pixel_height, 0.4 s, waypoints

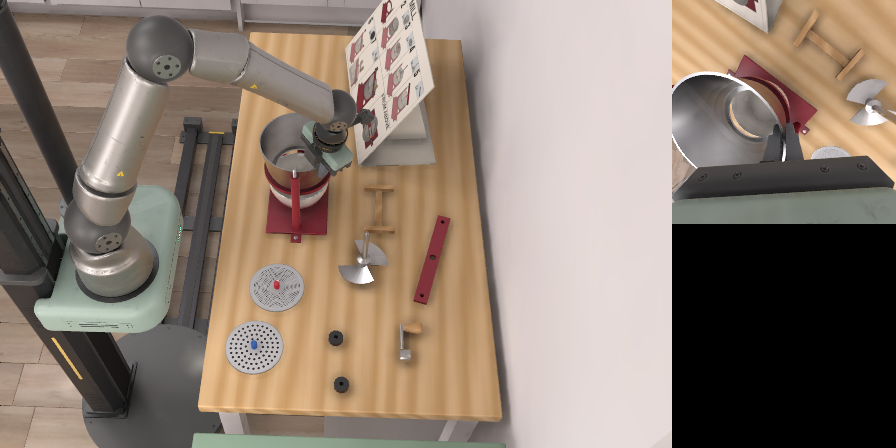R -2 1183 958, -12 98 16, 62 20 -76, 5. Base. Camera 1350, 2 82 57, 100 -3 0

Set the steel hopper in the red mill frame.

R319172155499500499495 B500501500
